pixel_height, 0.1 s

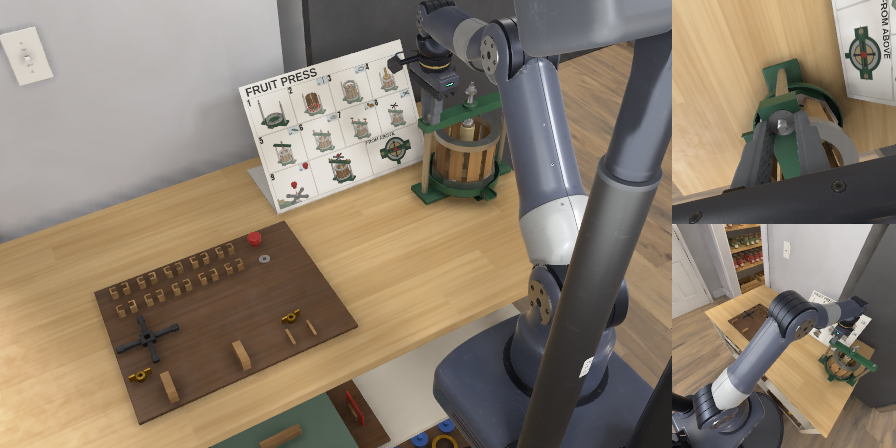R 171 814 1205, 0 100 1, -47 -1 88, 22. Base. Camera 1041, -3 68 73, 100 4 0

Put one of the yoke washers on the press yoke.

R430114227500500500510 B500500500
